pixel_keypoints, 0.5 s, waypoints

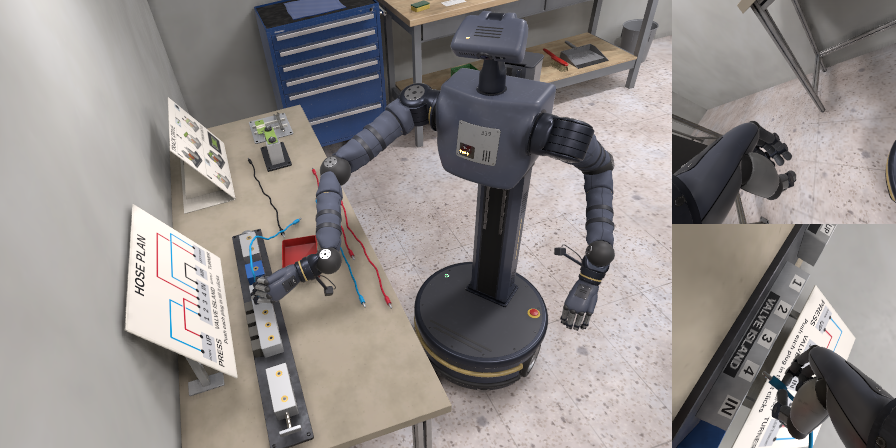R -226 176 1356, -87 0 48, -38 63 -68, 1, tips 19 34 106, 19 55 108, 6 45 62, -10 44 56, -22 42 51. L 698 284 1483, 13 74 66, 61 -58 53, 15, tips 15 -32 124, 21 -62 125, 4 -62 126, -12 -63 122, -28 -65 109. Base. Camera 1936, -13 -74 -66

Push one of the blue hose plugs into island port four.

R455600504421594503418599507t501510495i502490493m500500500r500500500l500500500 L738601500733632502728646498t500501501i500500500m500500500r500500500l500500500 B500500500
